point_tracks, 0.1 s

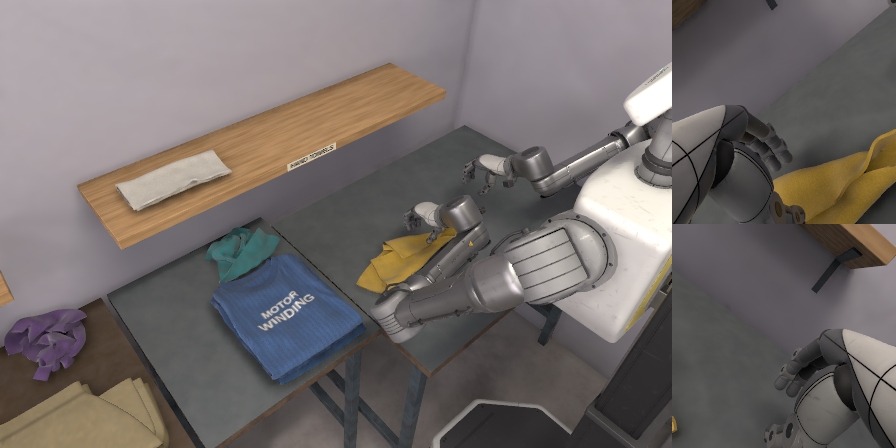R 432 -119 1624, -18 58 80, -62 -69 36, 38, tips 14 24 134, 25 78 135, 7 80 135, -11 80 132. L 258 23 1539, -9 64 76, 54 67 -50, 47, tips 13 -19 134, 25 -82 136, 7 -82 135, -12 -83 131. Base. Camera 1139, 0 -74 -67
0: (489.1, 158.9, 1.529)
1: (479.9, 191.1, 1.614)
2: (466.5, 178.7, 1.635)
3: (0.014, 0.024, 0.134)
4: (0.025, 0.078, 0.135)
5: (0.007, 0.080, 0.135)
6: (-0.011, 0.080, 0.132)
10: (431.4, 203.6, 1.447)
11: (429.3, 238.5, 1.522)
12: (415.2, 223.1, 1.555)
13: (0.013, -0.019, 0.134)
14: (0.025, -0.082, 0.136)
15: (0.007, -0.082, 0.135)
16: (-0.012, -0.083, 0.131)
base: (0.000, 0.000, 0.000)

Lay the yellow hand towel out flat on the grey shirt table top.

0: (481.0, 167.5, 1.526)
1: (473.0, 199.5, 1.610)
2: (460.3, 188.4, 1.631)
3: (0.014, 0.028, 0.133)
4: (0.025, 0.075, 0.135)
5: (0.007, 0.078, 0.135)
6: (-0.011, 0.078, 0.132)
10: (425.2, 207.1, 1.438)
11: (423.5, 241.8, 1.513)
12: (409.1, 226.1, 1.547)
13: (0.014, -0.019, 0.134)
14: (0.025, -0.082, 0.135)
15: (0.007, -0.083, 0.135)
